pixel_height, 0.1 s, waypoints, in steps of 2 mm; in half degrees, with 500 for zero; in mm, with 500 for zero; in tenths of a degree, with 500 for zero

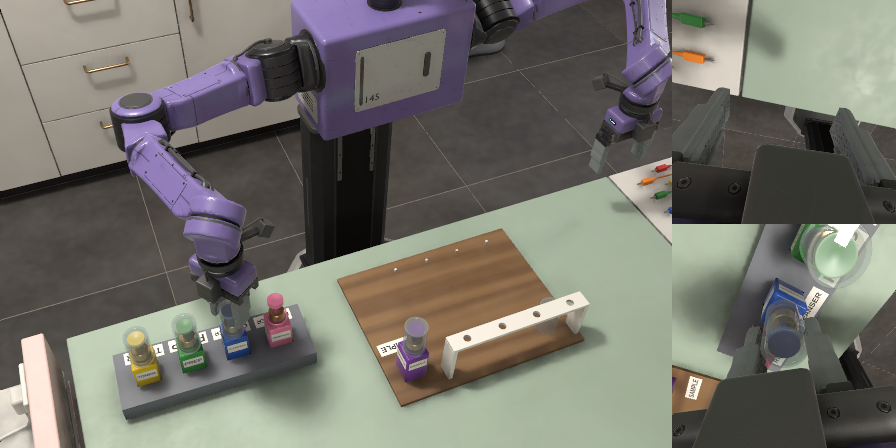R -171 975 720, 0 100 -1, -84 0 54, 38. L 562 990 1110, 0 100 0, -91 0 -41, 94. Base. Camera 1971, 0 73 68, 100 0 0

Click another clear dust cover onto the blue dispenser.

R229312496501500501513 L617157491 B500500500
